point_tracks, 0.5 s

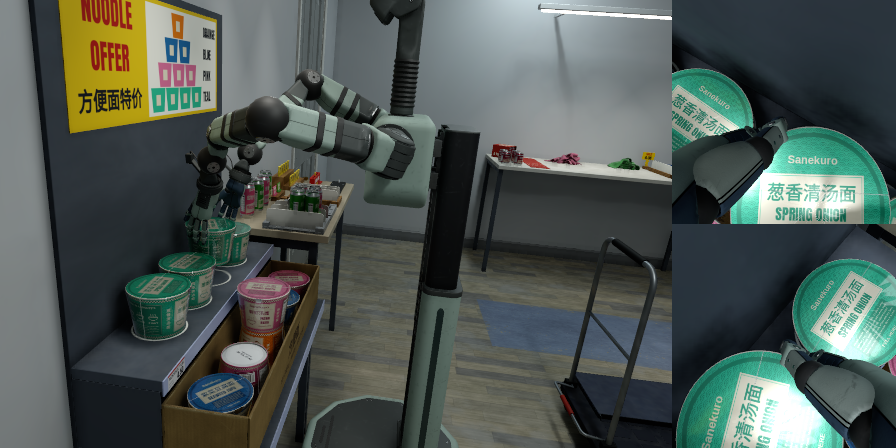R -340 -25 1369, -45 73 -52, -8 55 83, 23, tips 50 79 70, 27 110 91, 5 119 95, -18 110 93. L -348 -22 1333, 4 31 95, 43 -86 27, 23, tips 50 -78 71, 27 -109 92, 5 -118 96, -18 -113 91. Base. Camera 773, 7 -95 -29
0: (237.5, 184.6, 1.431)
1: (213.0, 209.6, 1.351)
2: (215.0, 218.3, 1.387)
3: (0.050, 0.079, 0.070)
4: (0.027, 0.110, 0.091)
5: (0.005, 0.119, 0.095)
6: (-0.018, 0.110, 0.093)
10: (193.8, 199.0, 1.219)
11: (211.6, 208.2, 1.339)
12: (203.9, 221.5, 1.328)
13: (0.050, -0.078, 0.071)
14: (0.027, -0.109, 0.092)
15: (0.005, -0.118, 0.096)
16: (-0.018, -0.113, 0.091)
base: (0.000, 0.000, 0.000)

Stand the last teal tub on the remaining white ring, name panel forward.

0: (246.2, 190.8, 1.403)
1: (211.7, 213.3, 1.346)
2: (216.7, 221.7, 1.377)
3: (0.051, 0.078, 0.071)
4: (0.027, 0.106, 0.094)
5: (0.005, 0.114, 0.099)
6: (-0.017, 0.106, 0.096)
10: (179.1, 199.7, 1.235)
11: (209.7, 212.3, 1.341)
12: (203.6, 220.4, 1.339)
14: (0.026, -0.105, 0.095)
15: (0.005, -0.112, 0.100)
16: (-0.018, -0.116, 0.089)
